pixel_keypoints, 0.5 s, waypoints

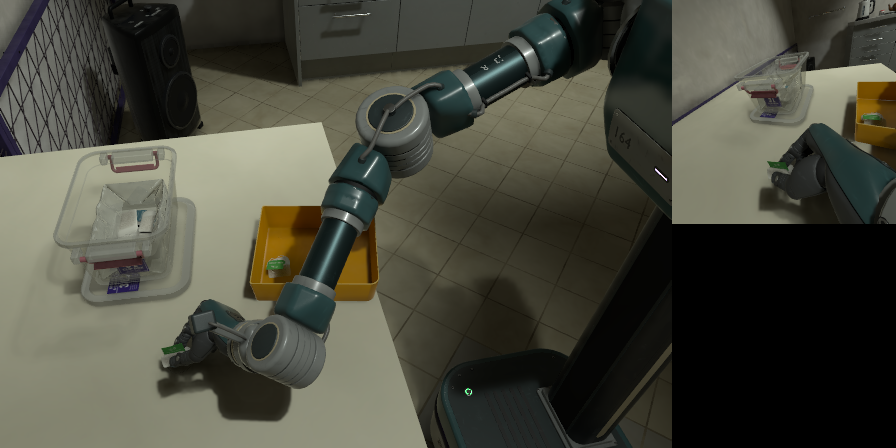R -227 184 744, -72 58 38, -18 -69 71, 0, tips 16 34 125, 16 52 126, 6 44 67, -10 40 59, -21 40 53. Camera 1432, 0 -72 -69

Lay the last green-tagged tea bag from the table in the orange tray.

R404577481350652482350636483t499508498i501493498m500500500r499502500l500501501
